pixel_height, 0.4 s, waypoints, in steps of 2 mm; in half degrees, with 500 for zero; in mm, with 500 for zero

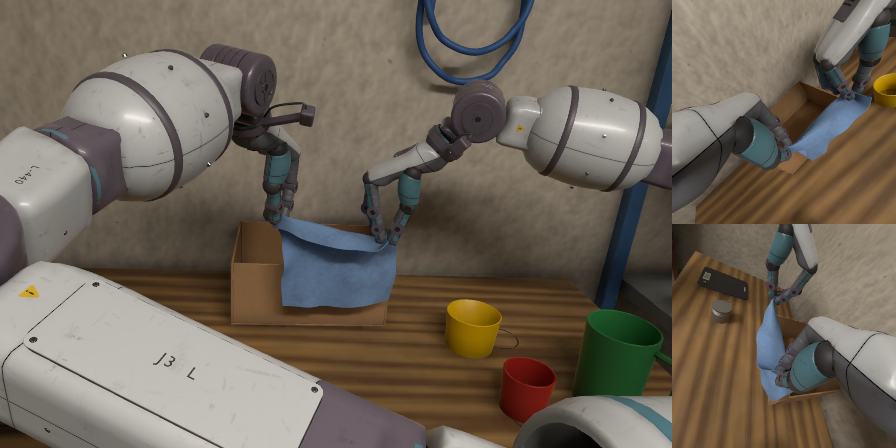R 110 342 878, -1 100 0, -91 -1 40, 0, tips 21 47 154, 30 65 155, 5 66 156. L -77 309 855, 1 100 0, -22 1 -98, 0, tips 22 -51 152, 30 -70 155, 6 -63 153. Camera 1447, 2 35 93, 100 -7 0

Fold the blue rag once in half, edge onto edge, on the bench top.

R386233551500500500500t502519494i500488496m501492496 L275212568500500500501t501490497i500510497m500501500
